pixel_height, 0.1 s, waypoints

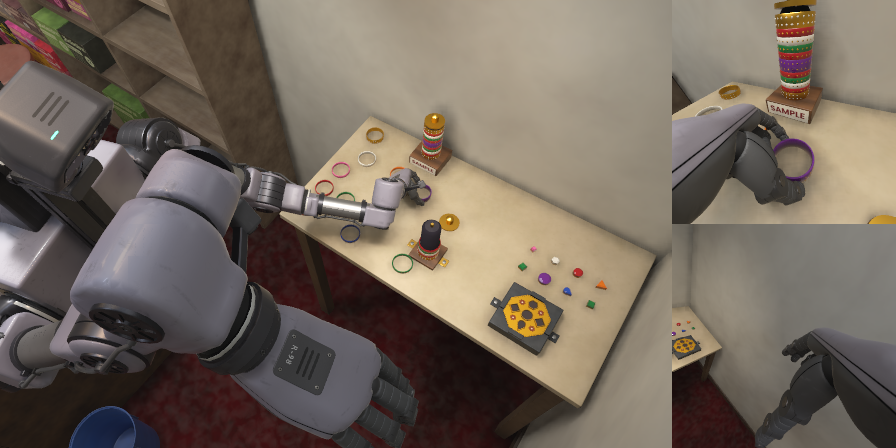R -37 458 107, 0 100 0, 94 0 -34, 96, tips 15 -12 123, 26 105 124, 5 106 125, -16 106 122, -40 102 103. L 136 1210 832, 50 87 2, 11 -4 -99, 38, tips 16 -9 124, 23 -80 126, 5 -44 74, -11 -40 66, -27 -37 60. Base. Camera 1222, -8 85 52, 100 9 0

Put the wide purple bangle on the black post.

R341380764 L418190025500500500483t500487499i499513498m500500495r500500495l500500495 B500500500
